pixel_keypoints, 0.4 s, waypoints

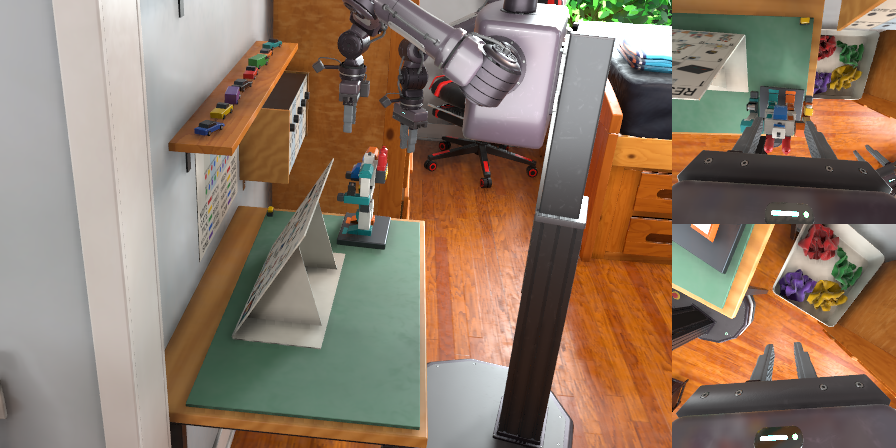R 210 -229 2228, -4 90 44, -49 -40 77, 28. L 35 -260 1953, -4 89 44, 16 -43 89, 60. Base. Camera 954, 4 -89 -45

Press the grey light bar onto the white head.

R563305508567365512553360504 L515281500 B500500500
